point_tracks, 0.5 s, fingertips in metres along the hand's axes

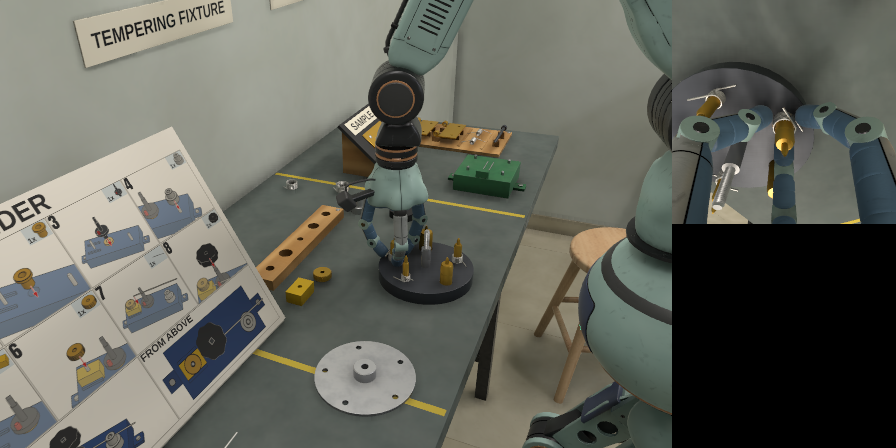R 91 41 883, 4 87 49, -8 -49 87, 23, tips 0 -19 147, 17 10 147, -17 10 147. Base. Camera 1357, -4 -87 -49
0: (394.9, 179.3, 0.823)
1: (396.3, 257.0, 0.864)
2: (391.7, 242.3, 0.901)
3 thumb: (0.000, -0.019, 0.147)
4 index: (0.017, 0.010, 0.147)
5 middle: (-0.017, 0.010, 0.147)
base: (0.000, 0.000, 0.000)

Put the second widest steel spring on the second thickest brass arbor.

0: (395.0, 169.7, 0.816)
1: (396.8, 249.7, 0.854)
2: (391.4, 233.0, 0.897)
3 thumb: (0.000, -0.022, 0.146)
4 index: (0.020, 0.012, 0.146)
5 middle: (-0.020, 0.011, 0.147)
